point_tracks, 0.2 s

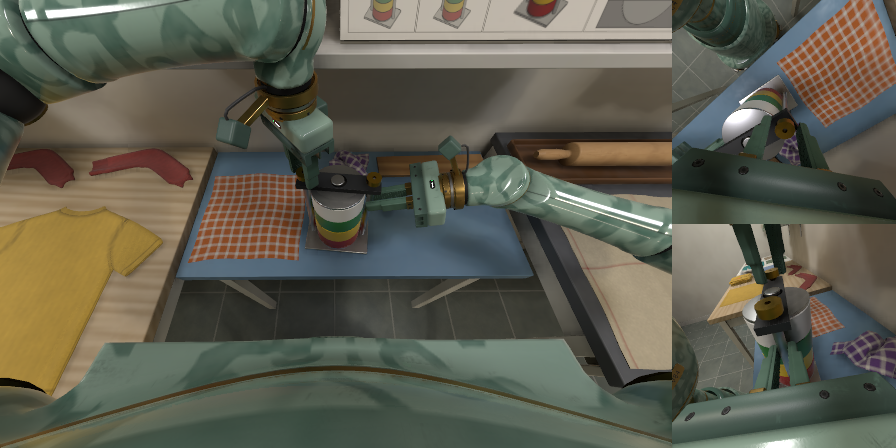R 71 -45 433, -94 10 33, 8 -87 48, 13. L -55 -87 379, 0 48 87, -63 -68 38, 36. Base. Camera 506, 0 -48 -88
0: (439.5, 190.6, 0.393)
1: (371.7, 207.0, 0.425)
2: (371.7, 193.0, 0.441)
10: (290.1, 104.4, 0.274)
11: (293.4, 162.1, 0.389)
12: (312.6, 181.8, 0.368)
base: (0.000, 0.000, 0.000)

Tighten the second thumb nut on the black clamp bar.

0: (440.1, 190.6, 0.392)
1: (372.1, 206.2, 0.426)
2: (372.1, 193.9, 0.439)
10: (290.0, 104.1, 0.273)
11: (288.6, 165.8, 0.385)
12: (317.2, 177.3, 0.372)
